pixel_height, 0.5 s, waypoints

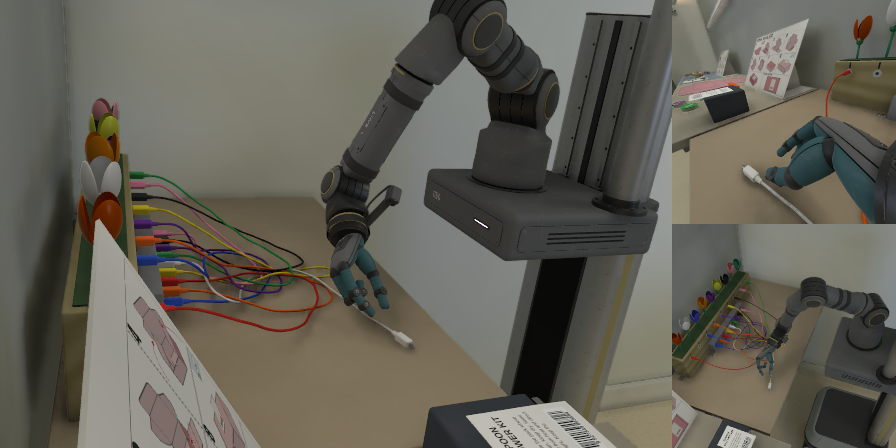R 90 371 740, 59 64 -48, -63 0 -77, 10, tips 13 23 105, 13 55 106, 6 36 62. Base. Camera 413, 3 33 94, 100 -10 0

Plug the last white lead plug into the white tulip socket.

R395321026500529500500t500500500i500499500m500500499 B500500500
